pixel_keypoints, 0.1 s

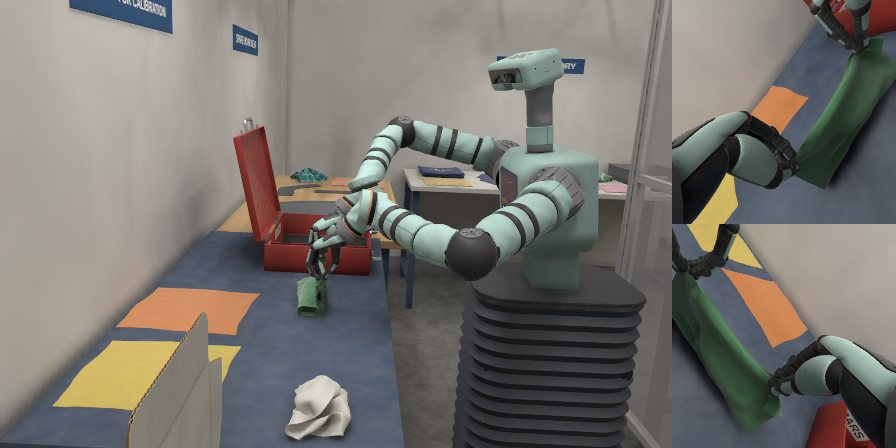R -36 77 1550, -10 97 21, -97 -5 -24, 0, tips 12 37 105, 18 41 105, 3 45 107. L -30 118 1385, -10 96 25, 95 17 -26, 0, tips 14 -35 102, 18 -47 104, 3 -48 104. Base. Camera 528, 4 -97 -23

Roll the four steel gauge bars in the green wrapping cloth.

R483477502481545501473544501t502515495i498491496m501493496 L484502500481578501474576501t500496499i500503499m500501499 B500500500
